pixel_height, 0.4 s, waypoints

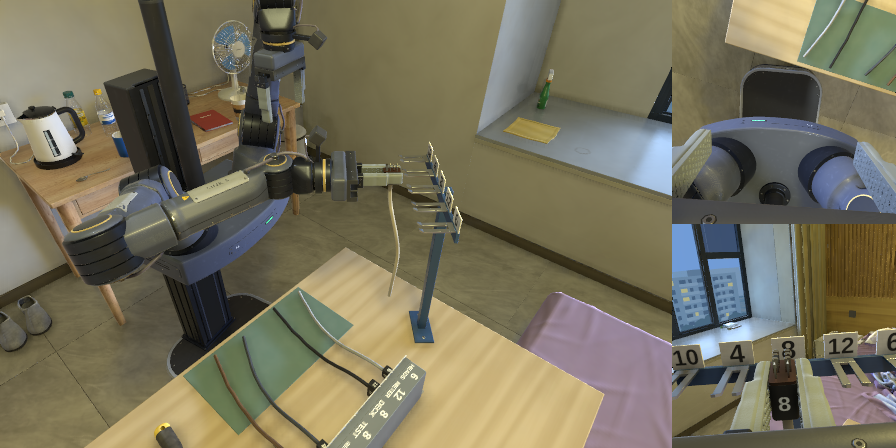R 111 409 678, 100 0 1, 1 -1 -100, 17. L -112 346 858, 0 100 0, -49 0 -87, 110. Base. Camera 858, 0 61 79, 100 0 0

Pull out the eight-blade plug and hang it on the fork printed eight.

R405175448500499500483 L283105512500500500500 B500500500
